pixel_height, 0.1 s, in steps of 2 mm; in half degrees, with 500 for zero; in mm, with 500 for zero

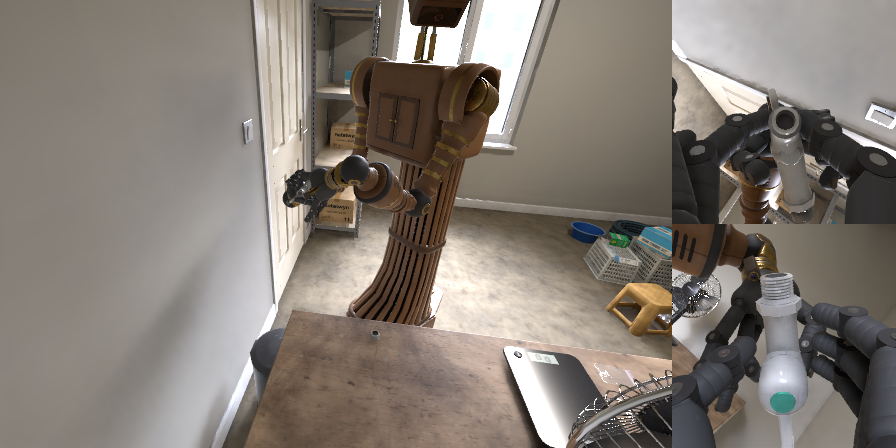R -77 382 927, 32 -56 -77, -70 -68 20, 42, tips 0 -31 145, 23 29 147, 0 29 147, -23 29 147. L -93 387 877, -66 54 53, -47 -84 28, 15, tips 0 18 144, 23 -82 144, 0 -15 146, -23 -78 145. Camera 1491, 2 49 87, 100 -4 0

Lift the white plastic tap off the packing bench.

R306185554500500500501t500499500i500500500m500500500r500500500 L300192552500500500485t500486495i500500500m500521491r500500500
